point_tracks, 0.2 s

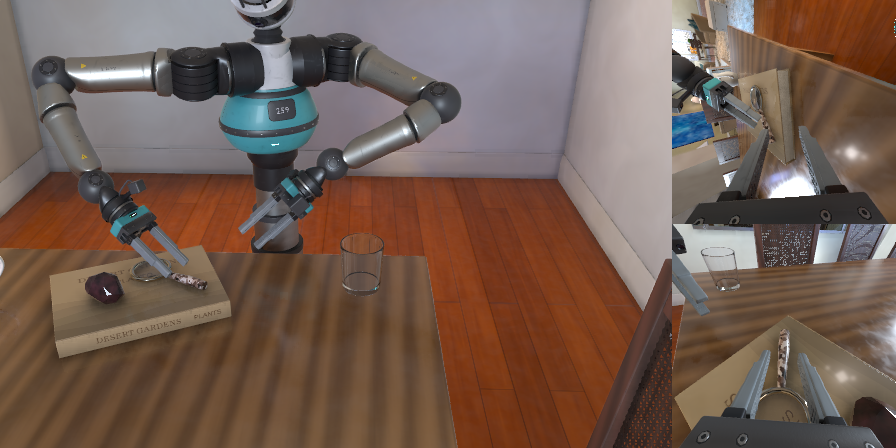R -326 82 1305, 71 69 -8, -48 41 -78, 40. L -177 24 1377, -75 66 -2, 53 61 59, 43. Camera 1611, 0 -88 -47
0: (131.8, 222.6, 1.315)
1: (182.8, 257.4, 1.328)
2: (162.7, 270.9, 1.282)
10: (293.8, 196.8, 1.379)
11: (260.3, 243.2, 1.395)
12: (242.3, 225.4, 1.358)

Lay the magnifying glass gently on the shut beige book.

0: (124.8, 206.1, 1.305)
1: (176.1, 241.6, 1.317)
2: (155.4, 254.6, 1.271)
10: (293.9, 196.7, 1.379)
11: (260.4, 243.1, 1.395)
12: (242.4, 225.3, 1.358)
